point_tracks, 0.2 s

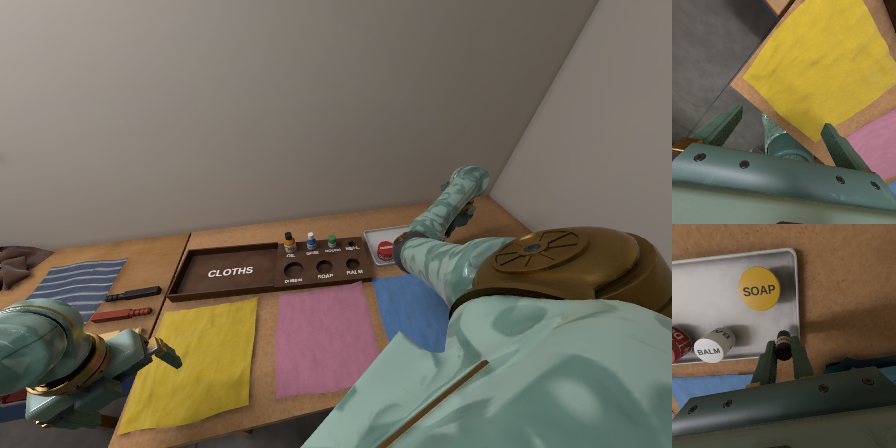R 361 35 749, 0 73 69, 95 -22 23, 20. L -340 281 383, 0 73 68, 74 -46 49, 110. Base. Head -43 43. Camera 601, 0 -73 -68
0: (455.9, 205.4, 0.667)
1: (437.8, 234.9, 0.745)
2: (447.8, 232.1, 0.754)
10: (82.1, 366.6, 0.301)
11: (177.2, 358.4, 0.415)
12: (87.1, 421.3, 0.351)
base: (0.000, 0.000, 0.000)
head: (-0.750, 0.749)

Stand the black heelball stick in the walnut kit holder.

0: (456.5, 197.5, 0.648)
1: (438.2, 228.5, 0.726)
2: (447.4, 226.0, 0.734)
10: (81.9, 366.6, 0.301)
11: (177.2, 358.4, 0.415)
12: (87.0, 421.3, 0.351)
head: (-0.749, 0.750)
